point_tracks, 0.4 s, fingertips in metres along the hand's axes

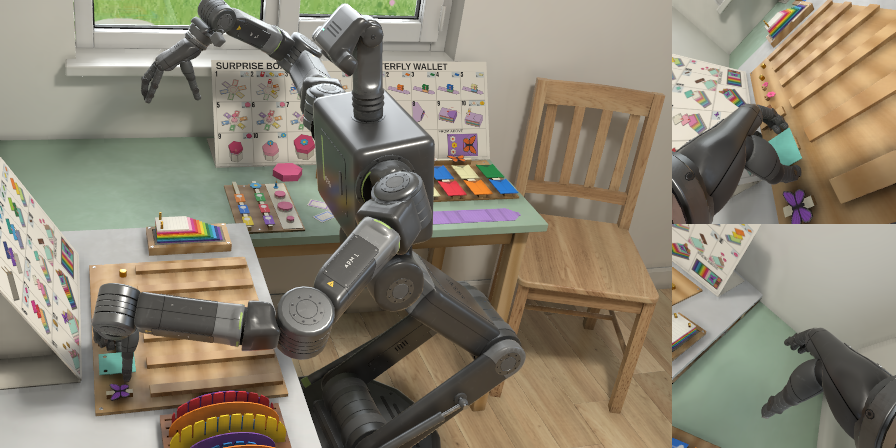R -389 -304 2054, -10 86 50, -94 8 -33, 96, tips 15 -12 123, 21 106 124, 4 106 125, -13 107 122, -28 104 102. L -385 249 1579, -10 85 51, 25 52 -82, 63, tips 15 -8 125, 24 -85 126, 7 -86 125, -10 -40 66, -21 -39 60. Base. Camera 1060, 10 -86 -50
0: (171.9, 47.1, 1.994)
1: (195.9, 94.7, 2.073)
2: (147.1, 96.4, 2.035)
3 thumb: (0.015, -0.012, 0.123)
4 index: (0.021, 0.106, 0.124)
5 middle: (0.004, 0.106, 0.125)
6 ring: (-0.013, 0.107, 0.122)
7 little: (-0.028, 0.104, 0.102)
10: (123.1, 306.4, 1.517)
11: (126.0, 374.0, 1.545)
12: (123.5, 344.7, 1.612)
13 thumb: (0.015, -0.008, 0.125)
14 index: (0.024, -0.085, 0.126)
15 middle: (0.007, -0.086, 0.125)
16 ring: (-0.010, -0.040, 0.066)
17 little: (-0.021, -0.039, 0.060)
base: (0.000, 0.000, 0.000)

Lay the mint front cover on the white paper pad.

0: (172.0, 47.1, 1.994)
1: (195.9, 94.7, 2.073)
2: (147.1, 96.4, 2.034)
10: (123.1, 306.3, 1.517)
11: (125.9, 372.1, 1.549)
12: (123.6, 346.3, 1.608)
13 thumb: (0.015, -0.016, 0.125)
14 index: (0.024, -0.082, 0.126)
15 middle: (0.007, -0.082, 0.125)
16 ring: (-0.010, -0.040, 0.065)
17 little: (-0.021, -0.039, 0.059)
